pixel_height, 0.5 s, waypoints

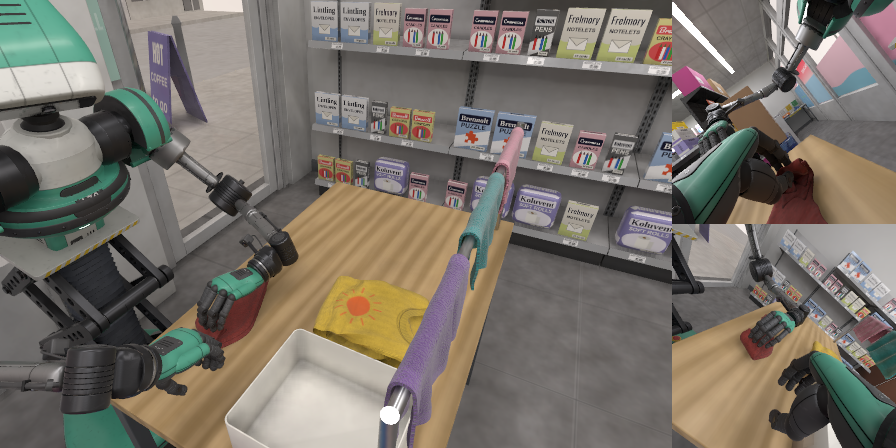R -250 569 420, 7 98 16, 38 -18 91, 35, tips 15 22 124, 21 72 125, 4 72 125, -13 72 121, -27 75 110. L -277 628 595, -44 77 -47, 51 64 57, 1, tips 16 -41 122, 21 -57 125, 4 -57 124, -12 -53 122, -28 -55 109. Base. Camera 666, -1 55 84, 100 2 0

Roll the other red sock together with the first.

R190373097500500500499t500500500i500500500m500499500r500499500l500500500 L210319039507500492502t500505501i500499500m500498500r500494500l500494500 B500500500
